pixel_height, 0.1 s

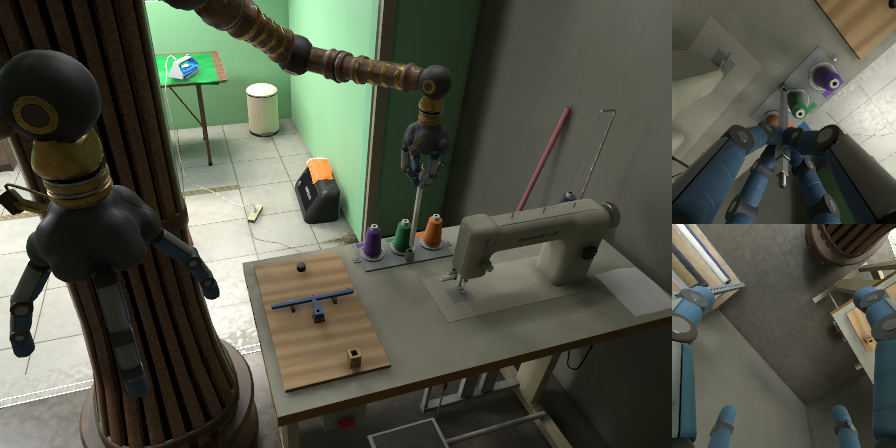R -253 458 418, 0 100 0, 90 0 45, 195, tips 0 -110 179, 109 0 179, 0 109 179, -109 0 179. L 259 708 1170, 0 100 0, -96 0 -29, 5, tips 0 10 178, 12 0 179, 0 -14 178, -12 -1 179. Base. Camera 1010, 2 60 80, 100 -3 0

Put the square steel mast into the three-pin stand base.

R122313553500500500500 L420180299500500500495t500476483i463500472m500533476r536500472 B500500500
